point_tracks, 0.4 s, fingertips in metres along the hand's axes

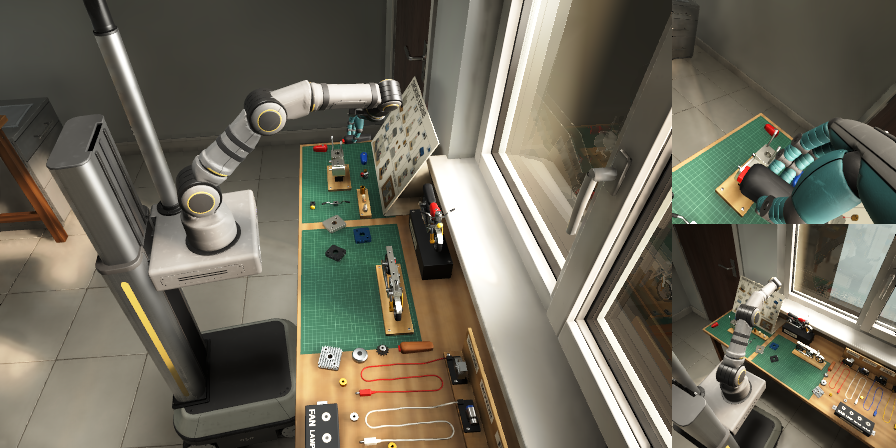R 50 -256 1349, -26 74 63, -20 -67 71, 19, tips 13 23 104, 20 54 105, 6 55 105. Base. Camera 998, -5 -73 -68
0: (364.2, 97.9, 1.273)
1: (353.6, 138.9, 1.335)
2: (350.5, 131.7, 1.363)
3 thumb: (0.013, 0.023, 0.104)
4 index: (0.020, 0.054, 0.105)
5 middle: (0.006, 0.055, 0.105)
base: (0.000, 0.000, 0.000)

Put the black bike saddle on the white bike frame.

0: (374.2, 118.4, 1.191)
1: (360.4, 155.1, 1.274)
2: (362.3, 149.6, 1.290)
3 thumb: (0.014, 0.040, 0.099)
4 index: (0.019, 0.046, 0.103)
5 middle: (0.005, 0.045, 0.102)
